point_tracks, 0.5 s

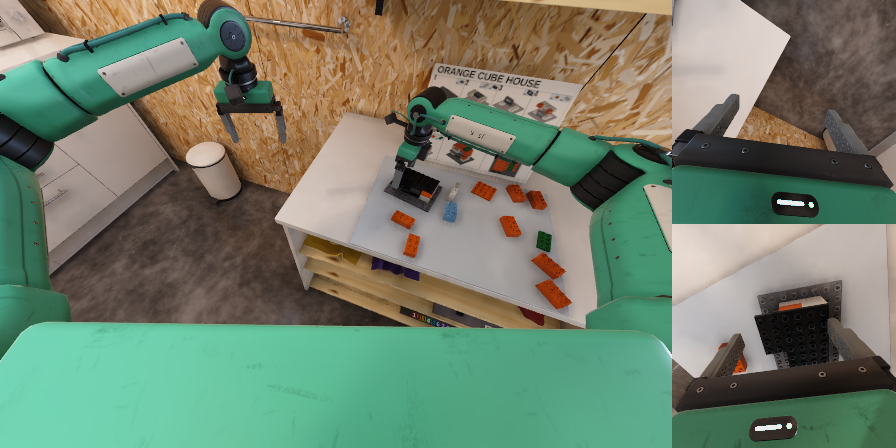R 213 -159 703, -1 57 82, 57 -67 47, 108. L -192 -217 558, 0 57 82, -100 -1 1, 110. Base. Camera 572, 0 -57 -82
0: (414.5, 138.7, 0.604)
1: (393.8, 184.3, 0.673)
2: (411.4, 161.2, 0.733)
10: (241.5, 84.1, 0.459)
11: (232.1, 135.8, 0.559)
12: (284.1, 136.2, 0.558)
base: (0.000, 0.000, 0.000)

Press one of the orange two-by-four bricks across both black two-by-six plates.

0: (419.6, 171.0, 0.546)
1: (401.6, 209.9, 0.630)
2: (411.5, 195.4, 0.660)
10: (241.7, 84.1, 0.459)
11: (232.2, 135.8, 0.558)
12: (284.3, 136.3, 0.557)
